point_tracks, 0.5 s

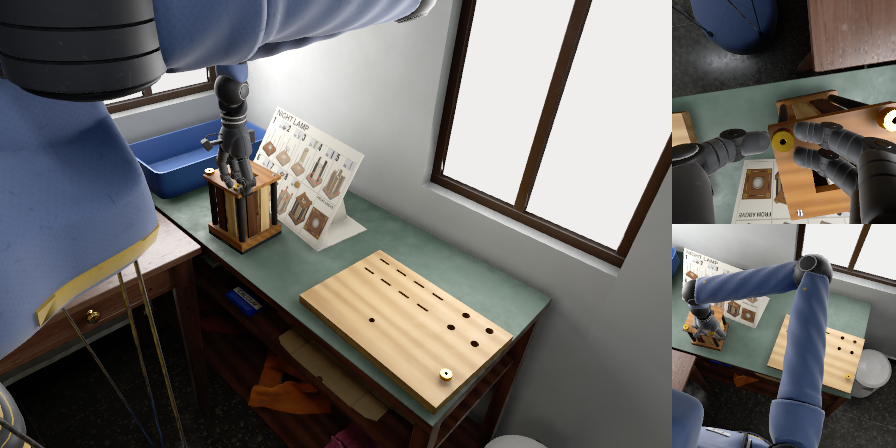R -252 -92 1266, -6 82 56, -55 -50 67, 25, tips 0 -27 159, 15 19 160, -15 21 159. Camera 1611, 5 -83 -56
0: (234.5, 144.9, 1.198)
1: (240.9, 191.3, 1.251)
2: (233.7, 183.6, 1.281)
3: (0.000, -0.027, 0.159)
4: (0.015, 0.019, 0.160)
5: (-0.015, 0.021, 0.159)

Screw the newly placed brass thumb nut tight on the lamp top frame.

0: (234.5, 144.7, 1.198)
1: (246.4, 188.0, 1.265)
2: (228.4, 186.6, 1.266)
3: (0.000, -0.026, 0.159)
4: (0.015, 0.023, 0.160)
5: (-0.015, 0.023, 0.160)
